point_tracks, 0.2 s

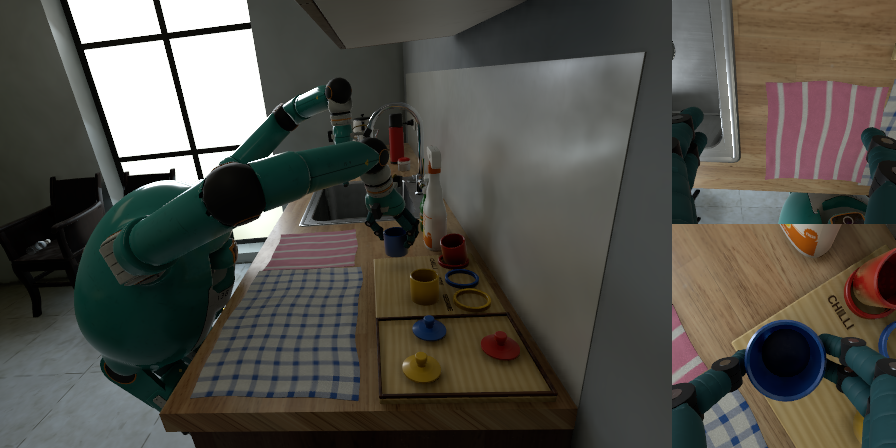R 141 32 869, 31 72 62, 82 12 -55, 51, tips 0 -34 145, 12 34 146, -12 34 147. L 32 -146 1073, 11 92 37, -7 37 -92, 126, tips 0 75 145, 12 -74 147, -12 -74 147. Base. Camera 456, -11 -92 -37
0: (382.5, 198.2, 0.794)
1: (380.7, 234.2, 0.888)
2: (407.5, 238.4, 0.849)
3: (0.000, -0.034, 0.145)
4: (0.012, 0.034, 0.146)
5: (-0.012, 0.034, 0.147)
10: (341.7, 132.9, 1.029)
11: (344.6, 180.5, 1.006)
12: (346.8, 168.2, 1.141)
13: (0.000, 0.075, 0.145)
14: (0.012, -0.074, 0.147)
15: (-0.012, -0.074, 0.147)
base: (0.000, 0.000, 0.000)

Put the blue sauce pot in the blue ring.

0: (388.4, 189.1, 0.777)
1: (390.4, 227.1, 0.867)
2: (411.5, 230.8, 0.833)
3: (0.000, -0.022, 0.142)
4: (0.012, 0.024, 0.144)
5: (-0.012, 0.024, 0.145)
10: (341.7, 133.0, 1.029)
11: (344.6, 180.5, 1.006)
12: (346.8, 168.2, 1.141)
